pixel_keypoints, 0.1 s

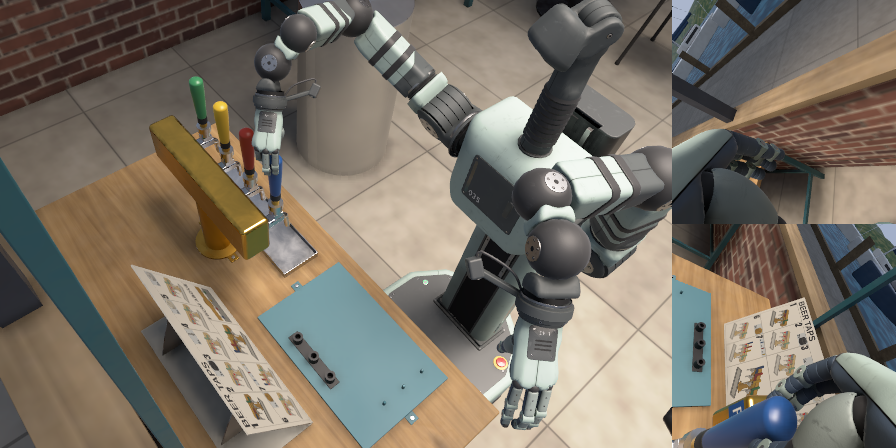R -128 -125 1132, -6 58 81, -11 81 -58, 25, tips 12 19 105, 20 58 106, 5 57 105, -8 35 48. L 223 209 723, -7 58 81, 8 -81 59, 81, tips 13 10 103, 18 -89 104, 3 -89 105, -11 -90 102. Base. Camera 1237, 7 -58 -81

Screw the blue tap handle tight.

R434346498441403494432415504t502512497i499492498m500495498r500500500 L702684499664685499672796500
